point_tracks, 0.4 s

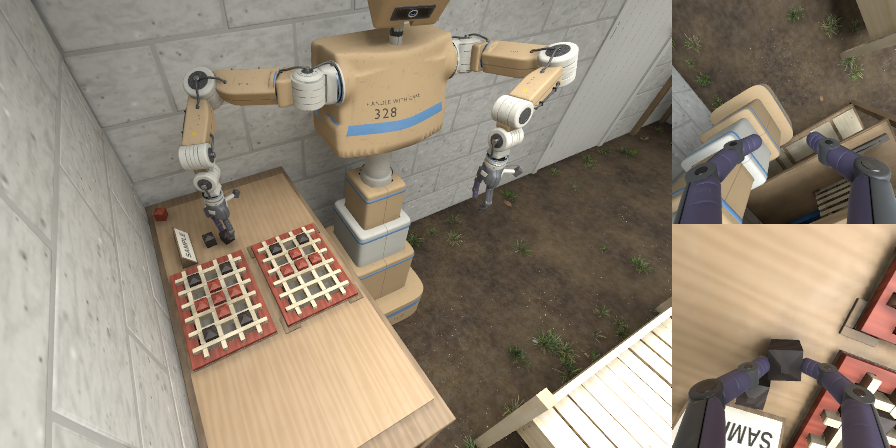R -372 28 1149, -2 69 73, 73 50 -46, 28, tips 0 -22 146, 0 23 146. L 455 -73 1095, -1 68 73, -2 73 -68, 45, tips 0 31 146, 0 -31 146. Base. Camera 1718, 1 -69 -73
0: (215.8, 205.5, 1.062)
1: (220.1, 227.7, 1.160)
2: (228.5, 235.1, 1.138)
3: (0.000, -0.022, 0.146)
4: (0.000, 0.023, 0.146)
10: (489.9, 170.4, 1.007)
11: (479.8, 207.4, 1.072)
12: (474.5, 193.4, 1.117)
13: (0.000, 0.031, 0.146)
14: (0.000, -0.031, 0.146)
base: (0.000, 0.000, 0.000)

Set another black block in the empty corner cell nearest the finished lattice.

0: (218.5, 197.0, 1.008)
1: (224.3, 222.2, 1.103)
2: (230.1, 227.6, 1.088)
3: (0.000, -0.002, 0.138)
4: (0.000, -0.005, 0.134)
10: (490.0, 170.2, 1.008)
11: (479.9, 207.2, 1.073)
12: (474.6, 193.3, 1.117)
